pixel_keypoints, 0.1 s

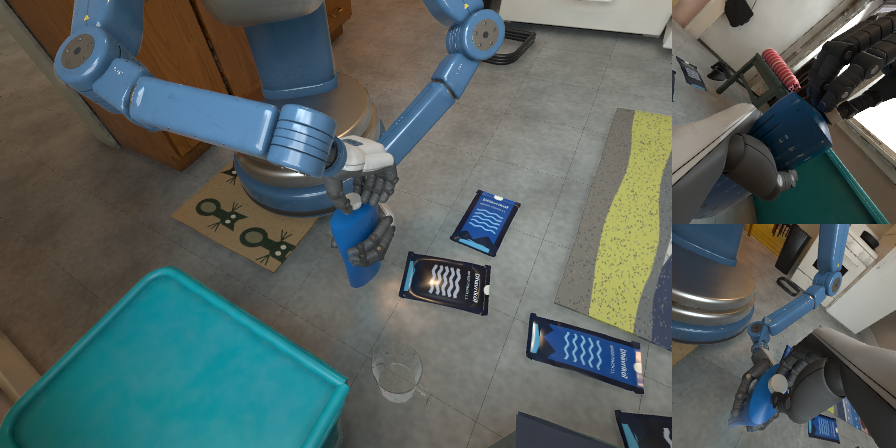R 37 -53 735, 12 62 77, 57 -68 46, 25, tips 21 42 176, 30 93 179, 6 84 177, -17 82 173, -39 85 155. L 24 53 814, -65 65 -39, -74 -43 52, 29, tips 20 -40 176, 29 -91 177, 6 -91 177, -18 -91 172, -38 -97 155. Camera 1009, -14 -61 -78

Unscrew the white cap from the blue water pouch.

R511395500513469505520455496t502528491i499479494m501493498r500500500 L540483500504527495515537505t502466488i499518494m500508497r501506498l499501500
